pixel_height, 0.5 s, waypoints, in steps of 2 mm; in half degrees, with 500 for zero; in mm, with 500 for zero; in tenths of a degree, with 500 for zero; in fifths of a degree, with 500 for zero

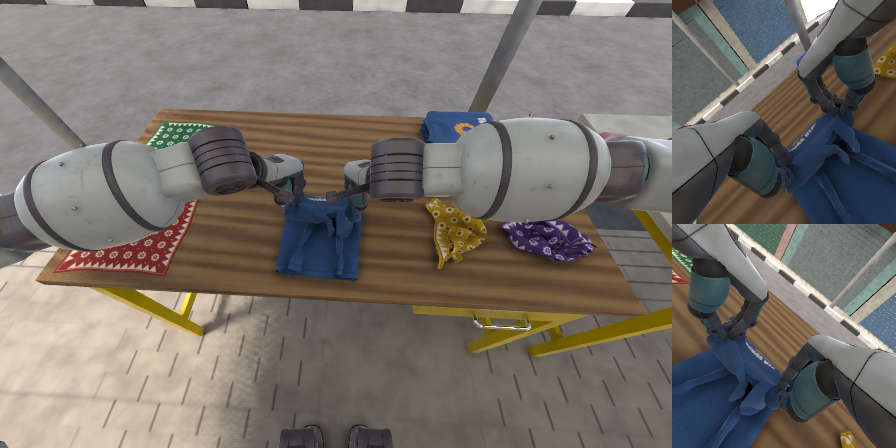R 49 503 390, 0 100 -1, -18 1 98, 0, tips 23 52 150, 29 72 154, 6 68 153. L -110 501 403, -1 100 1, -37 0 -93, 0, tips 23 -52 151, 30 -72 154, 6 -69 153. Base. Head 0 56. Camera 1406, 0 83 56, 100 0 0

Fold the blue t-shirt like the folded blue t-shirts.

R354229432500500500500t502517493i500484494m500496498 L289224433500500500500t502482493i499516494m501505498 B500500500
